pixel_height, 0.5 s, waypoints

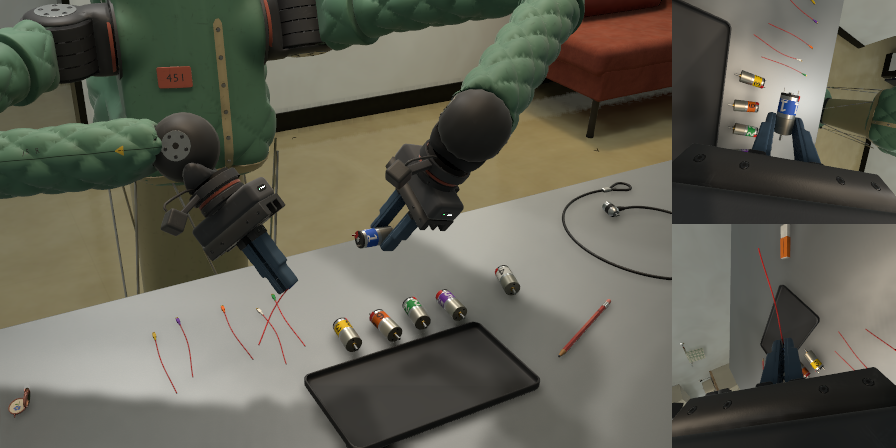R -61 554 835, 61 68 -41, -68 71 18, 4. L 73 550 948, -48 85 21, -37 -41 83, 24. Camera 700, 0 49 87, 100 -1 0

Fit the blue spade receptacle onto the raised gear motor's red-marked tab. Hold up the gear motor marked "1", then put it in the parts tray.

R302267159500528477497 L365242155513461499476
